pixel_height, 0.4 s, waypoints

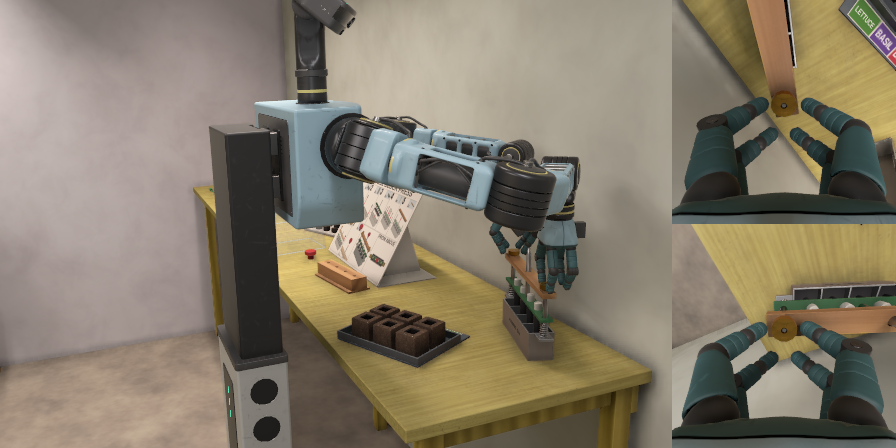R 423 443 1232, 0 100 0, 3 0 100, 33, tips 18 -25 131, 19 25 131, -19 16 128, -19 -14 128. L 408 443 1492, 0 100 0, -98 0 18, 33, tips 19 25 130, 19 -24 131, -19 -14 128, -19 15 128. Base. Camera 622, -1 24 97, 100 4 0

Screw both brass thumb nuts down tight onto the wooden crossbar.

R549278181499399501502t501499500i500502500m500510502r500489503 L506245181500404499502t500500501i500498500m500490502r500510503 B500500500
